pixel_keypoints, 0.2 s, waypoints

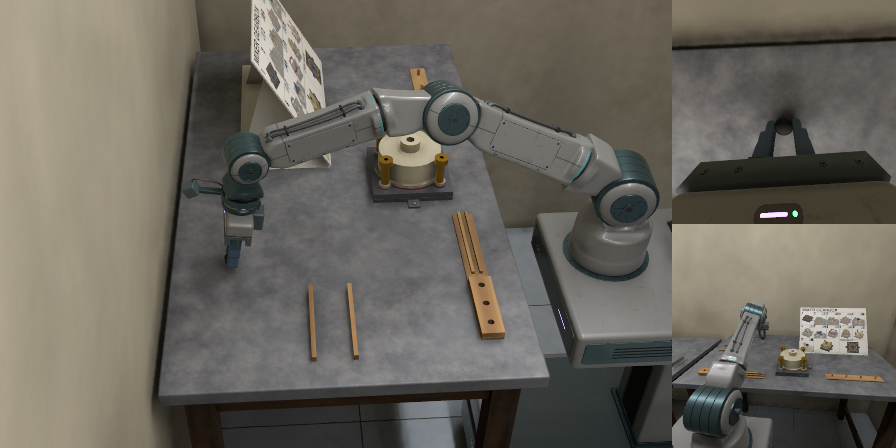R -190 57 1664, -17 75 64, -11 -66 75, 24. Base. Camera 1161, 0 -75 -66

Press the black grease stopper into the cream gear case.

R403470500397554502396536498 B500500500
